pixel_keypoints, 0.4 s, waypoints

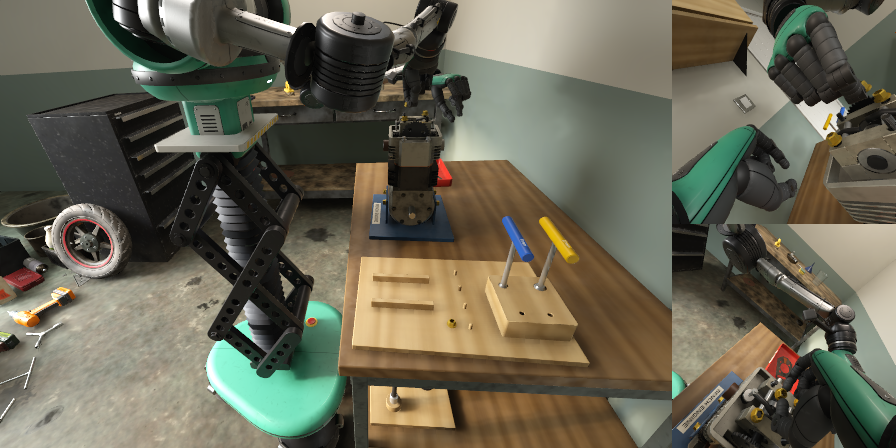R 185 -292 799, 5 84 54, 0 -54 84, 3, tips 17 33 106, 18 58 108, 7 43 71, -10 40 63, -22 40 57. L 314 -289 839, 30 95 -5, -27 14 95, 7, tips 15 -32 124, 15 -62 125, 6 -44 74, -10 -40 66, -22 -39 60. Base. Camera 1242, -6 -86 -51

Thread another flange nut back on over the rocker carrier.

R572257542570334544568332536t500501499i500498499m500500501r500500500l500500500 L603272500613340504621331495t500500500i500500500m500500499r500500500l500500500
